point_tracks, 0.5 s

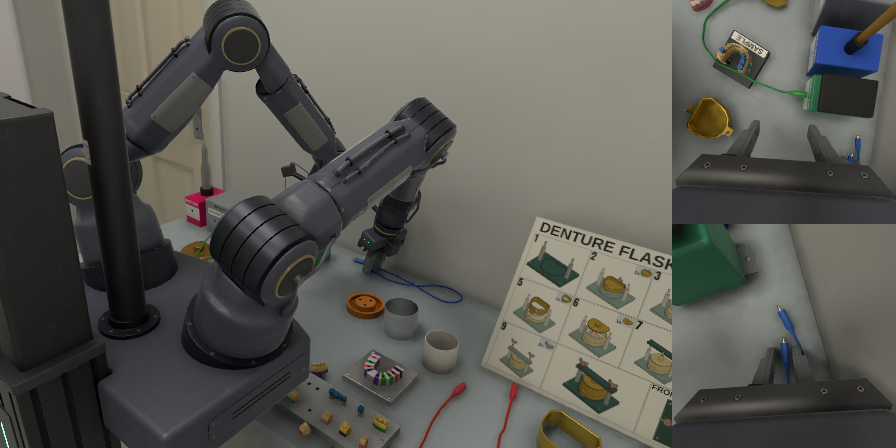R 88 107 1286, -23 77 60, 77 -23 59, 24. L -73 42 1165, -29 78 55, 59 -31 75, 68. Base. Camera 647, 5 -91 -42
0: (384.9, 229.5, 1.214)
1: (364.3, 268.9, 1.273)
2: (377.3, 263.9, 1.299)
10: (316.7, 198.4, 1.098)
11: (314.4, 235.3, 1.198)
12: (289.4, 248.7, 1.132)
base: (0.000, 0.000, 0.000)

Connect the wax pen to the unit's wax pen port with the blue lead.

0: (384.8, 230.2, 1.215)
1: (367.7, 268.2, 1.280)
2: (373.6, 265.9, 1.292)
10: (316.7, 198.3, 1.098)
11: (314.5, 235.3, 1.197)
12: (289.4, 248.6, 1.132)
